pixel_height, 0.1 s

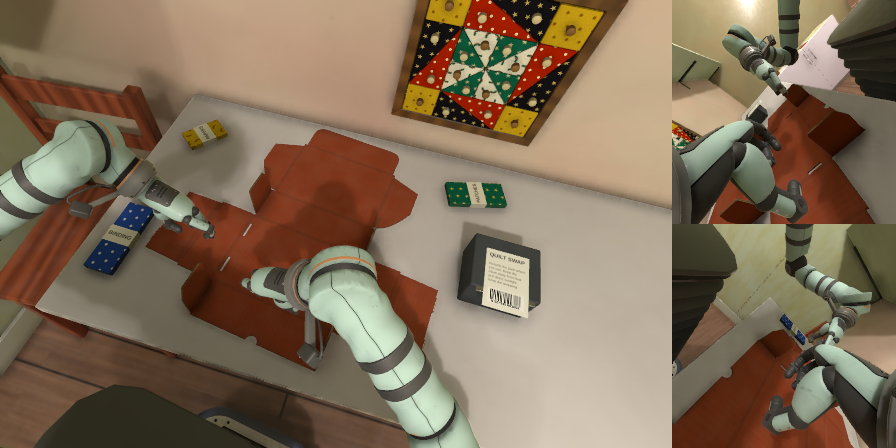R -64 562 215, -2 100 9, -90 -5 43, 16, tips 14 19 90, 14 60 91, 5 37 62. L -210 573 334, 19 98 -6, -93 20 30, 29, tips 13 -11 90, 13 -68 91, 5 -37 62. Base. Camera 659, 5 84 54, 100 -6 0

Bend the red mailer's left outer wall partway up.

R242288100504498494497t500502500i500497500m500500501 L189215080498500494501t501500499i500500500m500500500 B500500500
